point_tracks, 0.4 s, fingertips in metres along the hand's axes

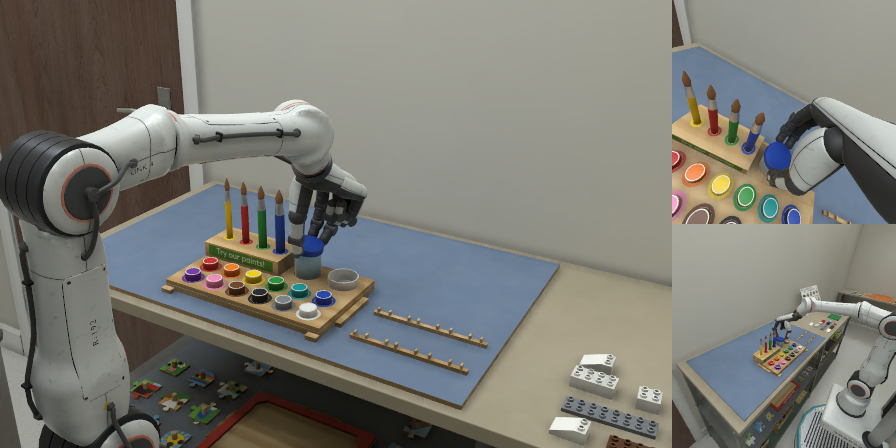R -46 27 1363, -16 86 49, 51 -35 79, 50, tips 22 26 177, 34 97 178, 9 97 178, -14 61 79, -31 60 72. Base. Camera 677, 1 -91 -41
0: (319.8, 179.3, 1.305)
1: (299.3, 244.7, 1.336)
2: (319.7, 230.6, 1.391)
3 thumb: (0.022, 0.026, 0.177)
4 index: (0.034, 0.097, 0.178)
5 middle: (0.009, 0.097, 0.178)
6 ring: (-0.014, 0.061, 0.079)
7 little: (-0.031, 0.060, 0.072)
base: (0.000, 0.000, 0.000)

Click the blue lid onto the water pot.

0: (309.5, 178.2, 1.316)
1: (300.4, 245.0, 1.345)
2: (316.5, 233.9, 1.389)
3 thumb: (0.023, 0.043, 0.175)
4 index: (0.033, 0.089, 0.176)
5 middle: (0.008, 0.088, 0.175)
6 ring: (-0.015, 0.061, 0.079)
7 little: (-0.030, 0.059, 0.072)
